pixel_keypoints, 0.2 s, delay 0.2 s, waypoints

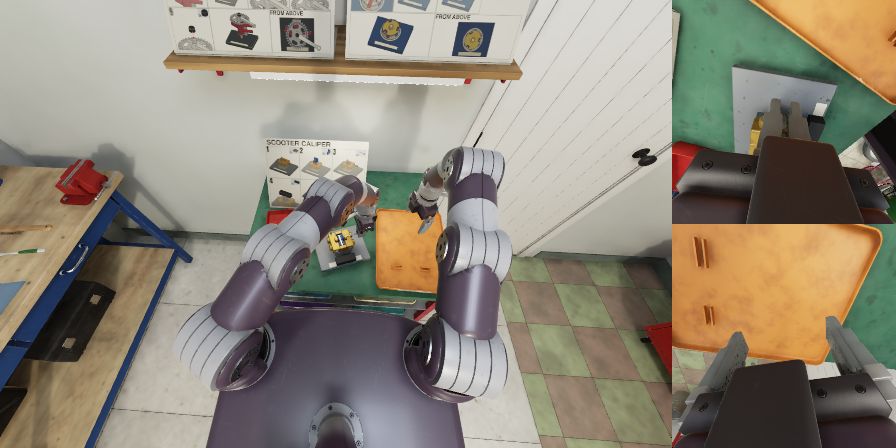R 298 -18 936, 0 53 85, -28 -81 51, 94. L 95 32 960, 0 54 84, 28 81 -52, 10. Base. Camera 920, 0 -54 -84

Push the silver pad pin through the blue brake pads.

R588462500 L526484499524514503522508497 B500500500
